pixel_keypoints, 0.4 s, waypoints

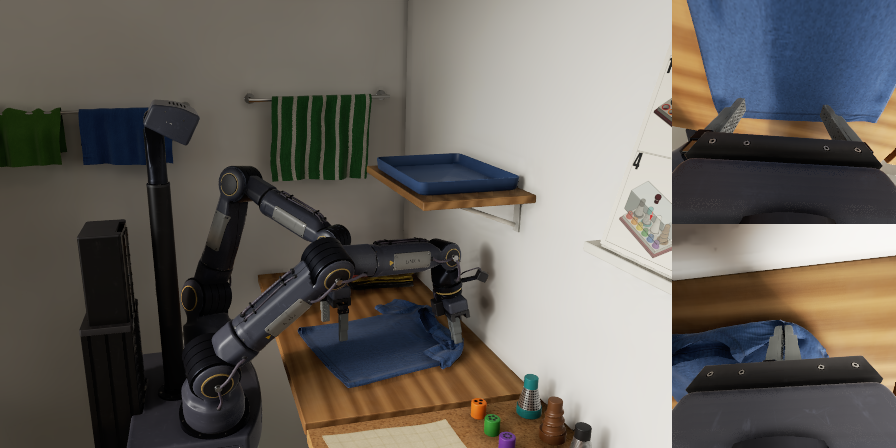R 297 279 1537, 21 93 30, 21 26 -94, 2. L -5 254 1555, 1 96 27, 37 25 -90, 110. Base. Camera 729, -1 -96 -27

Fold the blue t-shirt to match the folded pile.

R611602500618665498620669502 L497605504508687505487655503 B500500500
